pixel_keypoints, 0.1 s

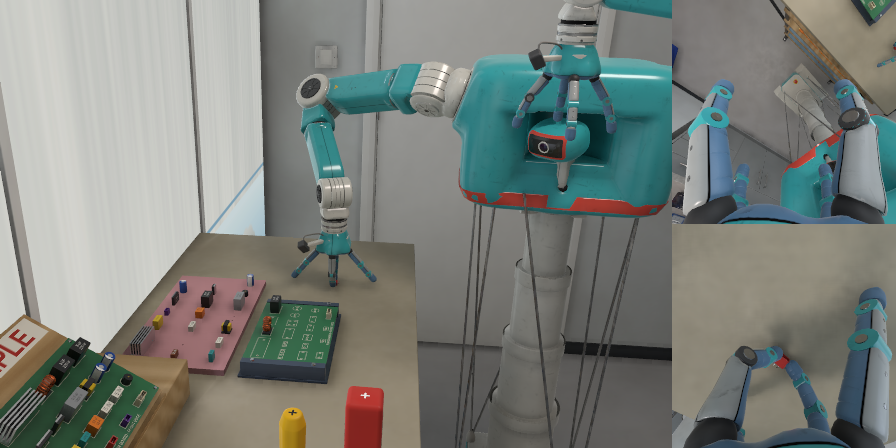R -6 131 1490, -1 94 35, 11 -35 93, 10, tips 0 -11 123, 92 0 113, 0 12 122, -93 0 112. L 369 -162 1032, -2 93 36, -98 -8 17, 126, tips 0 73 123, 73 0 123, 0 -73 123, -73 0 123. Base. Camera 1512, 2 -93 -35

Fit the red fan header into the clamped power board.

R497504496496579500497574494t500503499i499500500m500496498r502500502 L736236500679346500772353500
